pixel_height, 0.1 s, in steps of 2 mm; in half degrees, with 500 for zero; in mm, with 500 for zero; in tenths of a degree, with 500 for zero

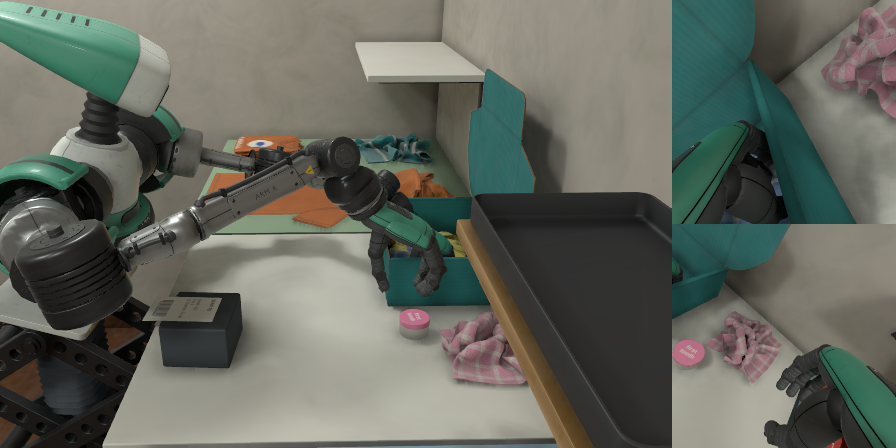R 94 433 795, 0 100 1, 99 0 13, 36, tips 15 22 124, 21 72 125, 4 72 125, -13 73 121, -28 74 109. L 185 599 1081, 0 100 0, -100 0 -3, 23, tips 14 -27 125, 21 -66 125, 4 -65 125, -12 -65 122, -27 -67 109. Base. Camera 1418, 0 40 92, 100 0 0

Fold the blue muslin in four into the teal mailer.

R401281492t500500500i500500500m500500500r500500500l500500500 L430286409500500500492t501495500i500503500m500503500r500505500l500505500 B500500500
